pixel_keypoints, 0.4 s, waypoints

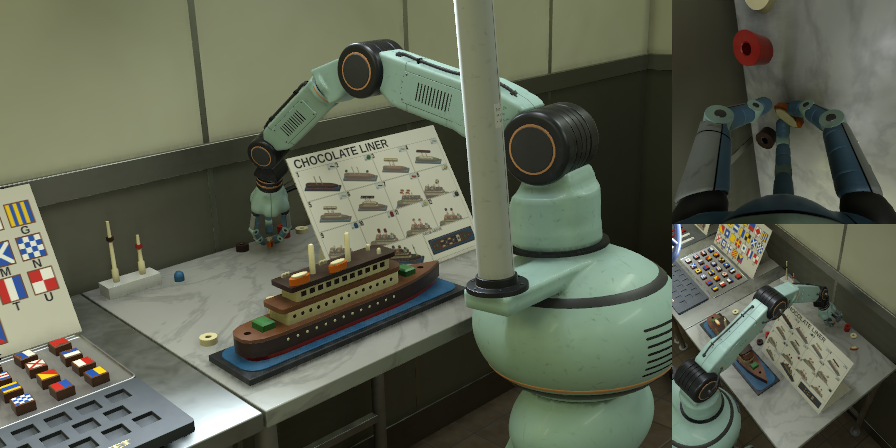R -156 28 1881, -5 77 64, 15 64 -76, 21, tips 0 -24 147, 12 7 148, -16 8 149. Base. Camera 1430, -6 -95 -30

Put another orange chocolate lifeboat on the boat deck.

R432464475447519472442530478t500499500i492499497m507499498 B500500500
